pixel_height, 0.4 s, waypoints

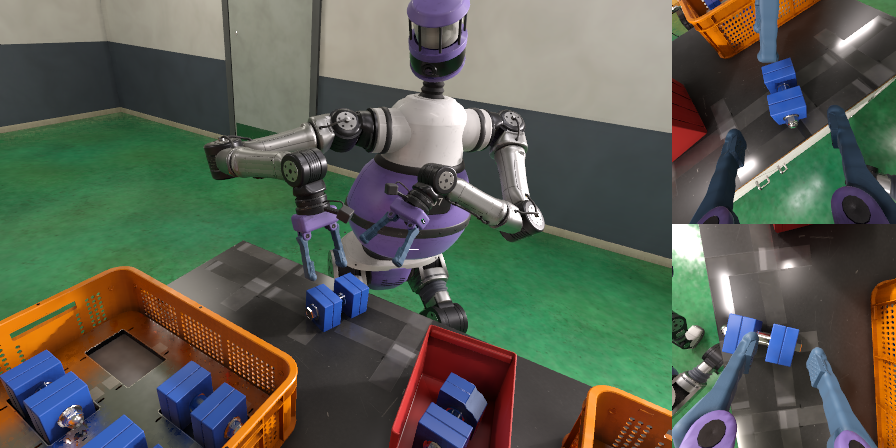R 8 475 687, 25 94 -23, -80 6 -60, 62. L 134 482 778, -58 69 -42, -58 1 82, 100. Camera 622, 3 48 88, 100 -6 0

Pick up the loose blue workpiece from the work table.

R333208258513503482500 L365271087500499500500
